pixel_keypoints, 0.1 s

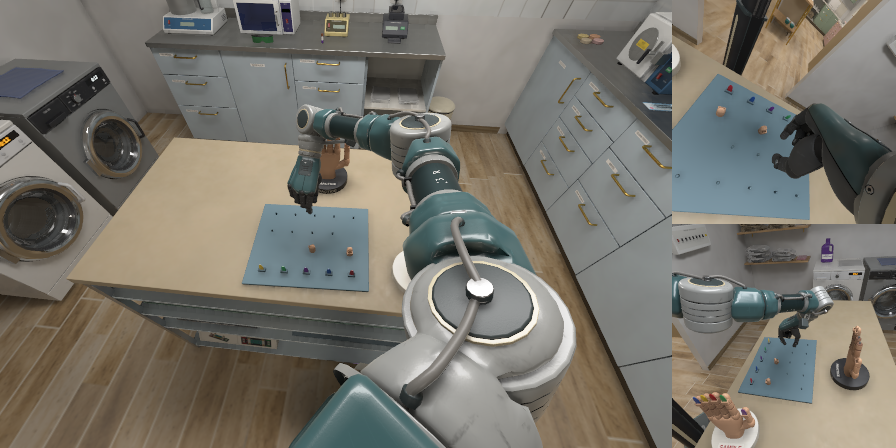R -67 -55 765, 0 63 78, -26 75 -60, 14, tips 14 26 124, 15 68 125, 6 43 73, -10 40 66, -21 40 59. Base. Camera 717, 0 -60 -80

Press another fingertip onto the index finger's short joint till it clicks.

R470440497474482495475491501t500501500i500500500m500500500r500500499l500500500 B500500500
